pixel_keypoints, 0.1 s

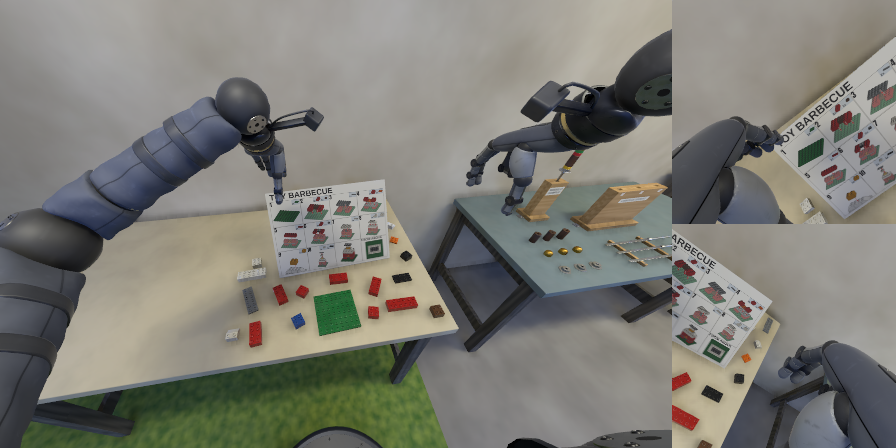R 279 -58 406, 0 75 66, -13 -66 74, 77, tips 15 0 124, 24 90 125, 6 94 125, -10 40 67, -21 39 60. L -133 -93 533, 0 75 66, 14 66 -74, 96, tips 15 12 123, 21 -106 124, 4 -106 125, -13 -107 122, -28 -104 102. Base. Head -8 41. Camera 679, 0 -75 -66

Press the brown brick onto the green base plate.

R672403611654507618630471567t500513500i500492500m500488500r500500500l500500500 L434364500
